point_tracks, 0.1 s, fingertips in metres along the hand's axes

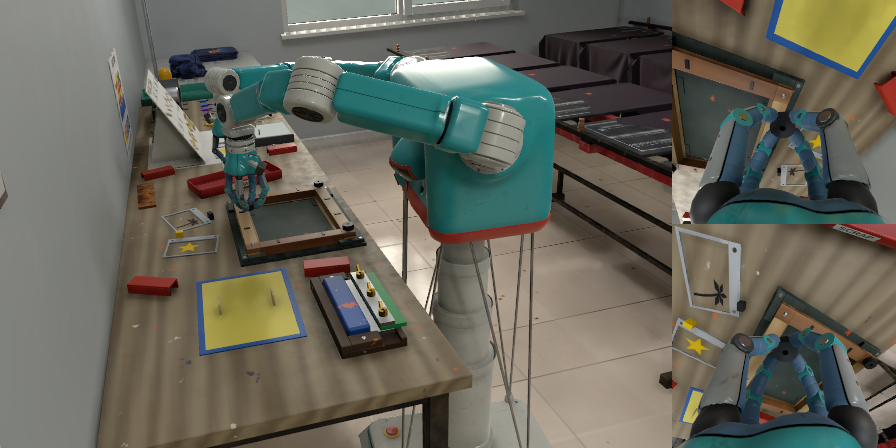R -275 -167 1696, 6 91 41, 100 -6 -3, 21, tips 0 -15 123, 17 0 122, 0 19 123, -17 0 123. L -197 -46 1420, 6 91 41, -19 41 -89, 21, tips 0 17 122, 18 0 123, 0 -18 122, -16 0 123. Base. Camera 672, -6 -91 -41
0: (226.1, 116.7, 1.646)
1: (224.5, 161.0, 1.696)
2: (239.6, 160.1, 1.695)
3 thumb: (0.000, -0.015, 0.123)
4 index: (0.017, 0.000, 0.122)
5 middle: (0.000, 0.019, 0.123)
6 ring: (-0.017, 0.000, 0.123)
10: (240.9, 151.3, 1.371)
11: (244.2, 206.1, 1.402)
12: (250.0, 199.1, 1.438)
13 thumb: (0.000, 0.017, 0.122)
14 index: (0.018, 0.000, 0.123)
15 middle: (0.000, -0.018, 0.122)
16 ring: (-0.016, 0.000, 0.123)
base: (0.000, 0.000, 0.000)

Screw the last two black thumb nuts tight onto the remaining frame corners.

0: (226.6, 120.2, 1.650)
1: (227.8, 164.2, 1.700)
2: (237.4, 163.5, 1.700)
3 thumb: (0.000, -0.004, 0.117)
4 index: (0.003, 0.000, 0.115)
5 middle: (0.002, 0.002, 0.115)
6 ring: (0.000, 0.000, 0.115)
10: (241.5, 155.4, 1.375)
11: (246.1, 208.6, 1.413)
12: (249.2, 204.1, 1.436)
13 thumb: (0.000, 0.006, 0.117)
14 index: (0.003, 0.000, 0.115)
15 middle: (0.000, -0.003, 0.115)
16 ring: (0.001, 0.000, 0.114)
base: (-0.002, 0.000, -0.001)
